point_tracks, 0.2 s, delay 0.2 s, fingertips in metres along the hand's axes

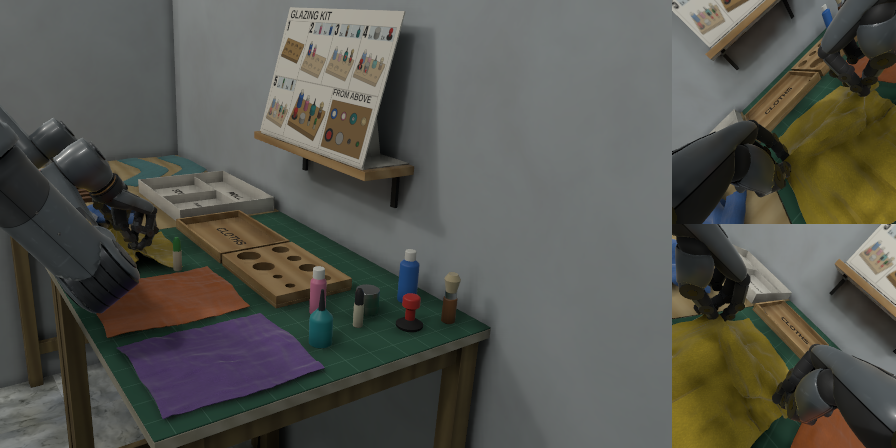R -425 42 1312, -5 95 32, 69 -20 70, 0, tips 13 47 120, 23 45 123, 6 55 122, -14 42 56. L -522 -7 1449, -5 94 33, -93 8 -37, 0, tips 21 -54 118, 25 -68 124, 6 -41 119, -14 -43 56. Base. Camera 531, 5 -95 -32
0: (130.0, 187.9, 1.274)
1: (128.7, 244.0, 1.305)
2: (137.4, 241.9, 1.319)
3 thumb: (0.013, 0.047, 0.120)
4 index: (0.023, 0.045, 0.123)
5 middle: (0.006, 0.055, 0.122)
6 ring: (-0.014, 0.042, 0.056)
10: (107.0, 169.9, 1.410)
11: (105.8, 220.4, 1.445)
12: (114.9, 219.8, 1.453)
13 thumb: (0.021, -0.054, 0.118)
14 index: (0.025, -0.068, 0.124)
15 middle: (0.006, -0.041, 0.119)
16 ring: (-0.014, -0.043, 0.056)
base: (0.000, 0.000, 0.000)

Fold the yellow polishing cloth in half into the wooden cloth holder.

0: (129.7, 186.7, 1.273)
1: (128.5, 242.9, 1.304)
2: (137.1, 240.8, 1.318)
3 thumb: (0.021, 0.073, 0.104)
4 index: (0.022, 0.027, 0.113)
5 middle: (0.006, 0.044, 0.116)
6 ring: (-0.013, 0.043, 0.056)
10: (107.0, 168.9, 1.409)
11: (105.8, 219.4, 1.444)
12: (114.9, 218.8, 1.452)
13 thumb: (0.022, -0.073, 0.105)
14 index: (0.024, -0.049, 0.118)
15 middle: (0.006, -0.035, 0.114)
16 ring: (-0.013, -0.042, 0.057)
